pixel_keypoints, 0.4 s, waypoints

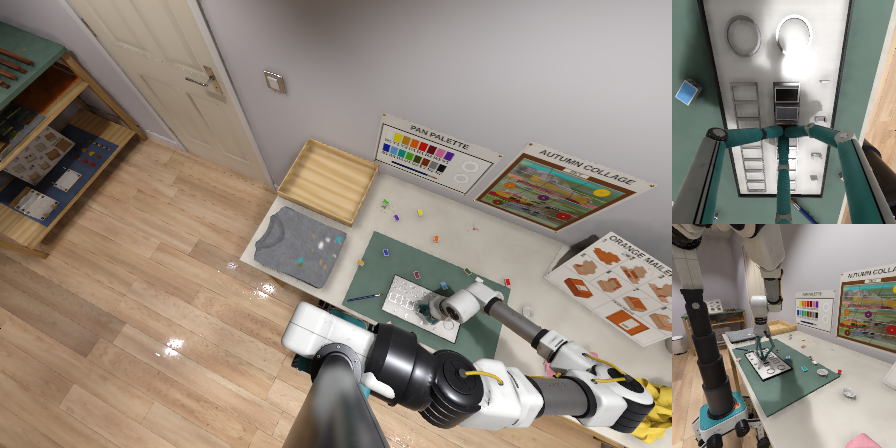R 350 340 1157, -11 30 95, -82 51 -26, 1, tips 0 -8 197, 5 5 197, -5 2 198. Base. Camera 2040, 0 -36 -93

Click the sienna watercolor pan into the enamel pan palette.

R602621489590619491585627488t500496502i505500502m496503501 B500500500
